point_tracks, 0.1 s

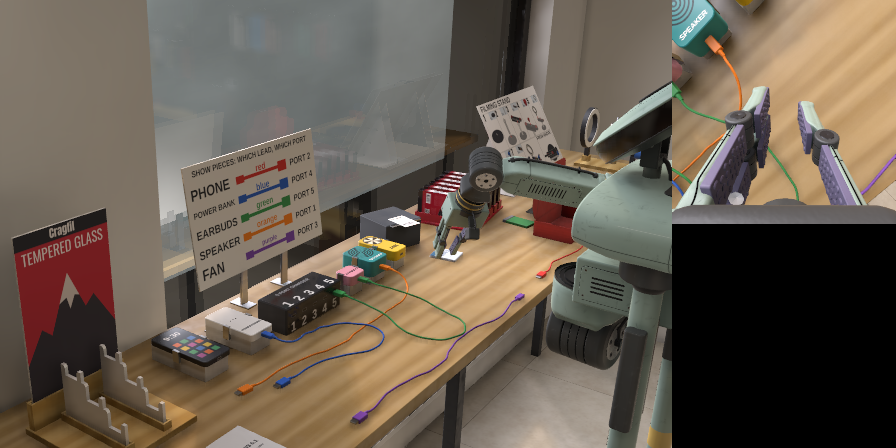R 247 50 1887, -23 65 72, 97 8 23, 24. Base. Camera 830, 1 -94 -35
0: (463.9, 209.6, 1.800)
1: (436.4, 244.7, 1.882)
2: (455.2, 246.2, 1.892)
base: (0.000, 0.000, 0.000)

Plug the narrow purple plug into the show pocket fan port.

0: (477.6, 209.9, 1.802)
1: (451.5, 244.8, 1.886)
2: (470.9, 248.1, 1.890)
